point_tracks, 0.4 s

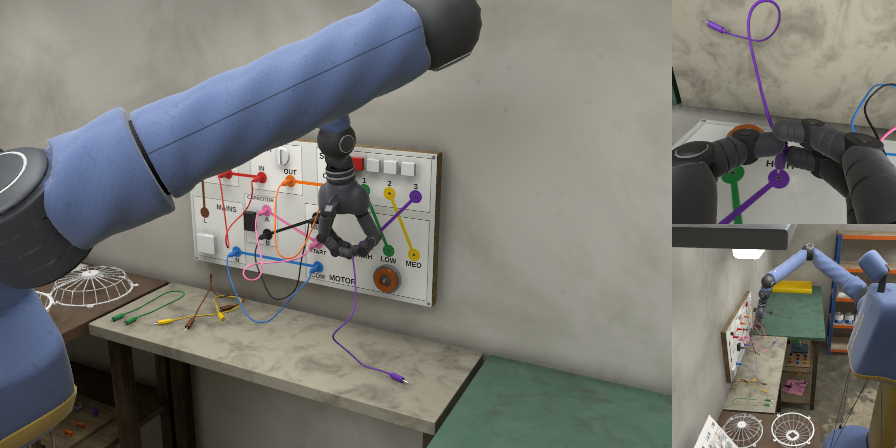R 31 65 1456, 11 88 47, -90 -10 42, 0, tips 0 -11 158, 15 -2 158, -15 13 161. Base. Camera 1526, -1 -96 -29
0: (343.3, 203.4, 1.400)
1: (353.6, 253.6, 1.452)
2: (345.1, 252.4, 1.461)
3: (0.000, -0.011, 0.158)
4: (0.015, -0.002, 0.158)
5: (-0.015, 0.013, 0.161)
base: (0.000, 0.000, 0.000)

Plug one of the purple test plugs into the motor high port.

0: (347.2, 204.2, 1.419)
1: (357.1, 253.9, 1.470)
2: (348.7, 252.9, 1.478)
3: (0.000, -0.001, 0.152)
4: (0.015, -0.007, 0.155)
5: (-0.015, 0.001, 0.155)
